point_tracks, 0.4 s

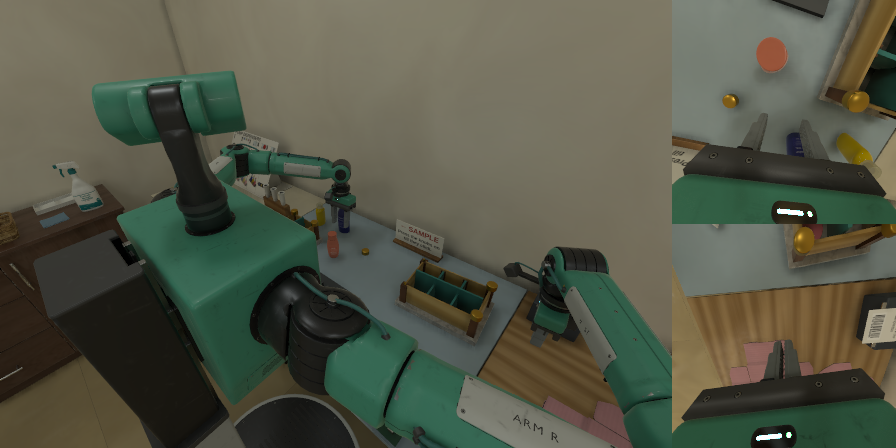R 437 248 663, 6 82 57, 62 -48 62, 4. L 16 -7 1190, -1 87 50, -78 -32 54, 48. Base. Camera 772, -6 -82 -56
0: (556.1, 300.1, 0.594)
1: (535.5, 341.5, 0.655)
2: (537.8, 333.7, 0.670)
10: (339.7, 192.8, 1.131)
11: (332.5, 218.4, 1.208)
12: (346.1, 223.9, 1.172)
base: (0.000, 0.000, 0.000)

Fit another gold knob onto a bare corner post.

0: (604.2, 325.0, 0.531)
1: (576.6, 369.1, 0.590)
2: (578.4, 358.7, 0.607)
10: (360.8, 208.3, 1.094)
11: (353.6, 232.3, 1.179)
12: (368.3, 238.4, 1.143)
